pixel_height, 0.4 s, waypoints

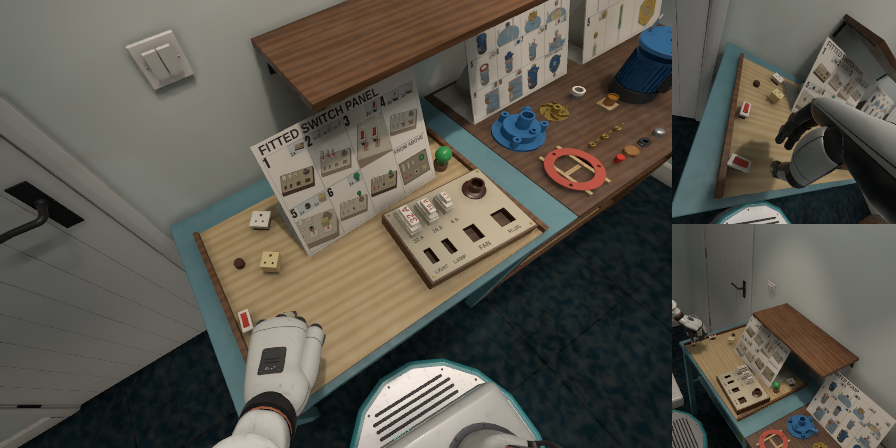R -138 591 72, 2 100 5, -8 -4 100, 33, tips 21 40 177, 34 94 178, 9 94 178, -14 58 94, -31 55 84. Base. Camera 701, -8 85 51, 100 9 0

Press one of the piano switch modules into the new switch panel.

R271384076498488502499t500501500i500499500m500500500r500500500l500500500 B500500500
